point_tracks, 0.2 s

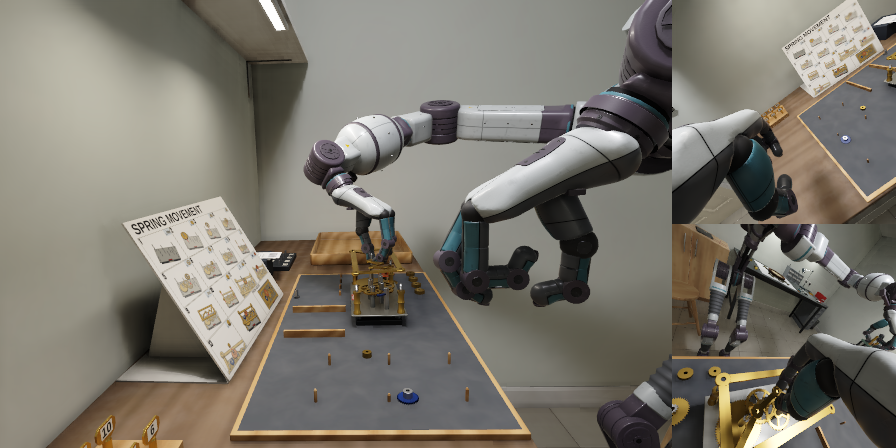R 92 72 928, 9 99 10, 74 0 -67, 5, tips 21 44 154, 30 70 154, 5 69 155. L 169 79 392, 3 99 16, 99 -1 -12, 19, tips 24 -31 133, 25 -86 135, 8 -54 93. Base. Camera 357, -3 -99 -16
0: (371.0, 202.1, 0.916)
1: (371.0, 254.4, 0.936)
2: (379.9, 255.0, 0.920)
3: (0.021, 0.044, 0.154)
4: (0.030, 0.070, 0.154)
5: (0.005, 0.069, 0.155)
10: (516.3, 180.1, 0.373)
11: (532.5, 305.8, 0.390)
12: (490.4, 305.3, 0.395)
13: (0.024, -0.031, 0.133)
14: (0.025, -0.086, 0.135)
15: (0.008, -0.054, 0.093)
base: (0.000, 0.000, 0.000)

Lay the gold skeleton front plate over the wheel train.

0: (372.7, 202.8, 0.914)
1: (372.9, 255.2, 0.933)
2: (380.0, 255.8, 0.920)
3: (0.023, 0.065, 0.147)
4: (0.029, 0.057, 0.149)
5: (0.006, 0.063, 0.152)
10: (517.3, 179.9, 0.373)
11: (533.4, 305.8, 0.390)
12: (491.2, 305.3, 0.394)
14: (0.026, -0.086, 0.135)
